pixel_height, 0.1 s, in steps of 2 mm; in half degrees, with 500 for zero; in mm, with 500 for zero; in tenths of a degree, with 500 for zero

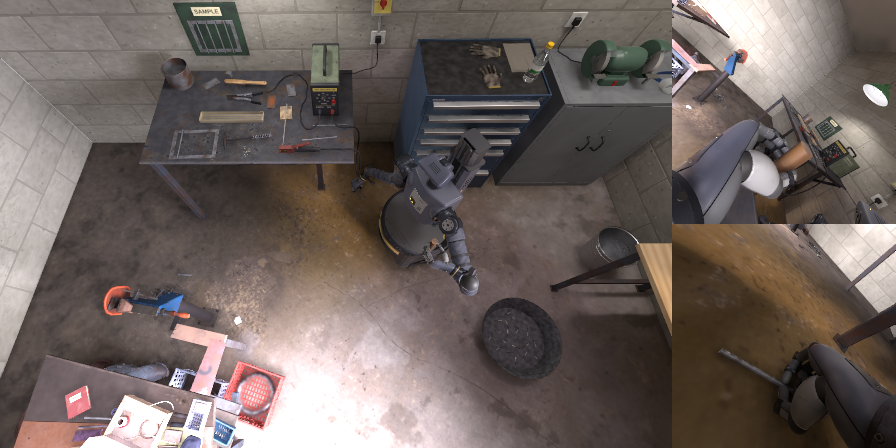R 142 2281 1329, 0 100 0, -89 0 -45, 0, tips 17 35 105, 19 53 108, 7 45 65, -10 41 58, -22 40 52. L 417 1357 509, -21 0 98, 98 0 21, 21, tips 15 -28 124, 21 -65 125, 5 -65 125, -13 -65 121, -27 -61 109. Base. Camera 2280, -1 91 41, 100 1 0

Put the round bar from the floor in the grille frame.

R356189004t500503499i501497498m500500500r500501499l500501500 L432244462500500500486t503463483i499521492m499511496r500504499l500499500 B500500500
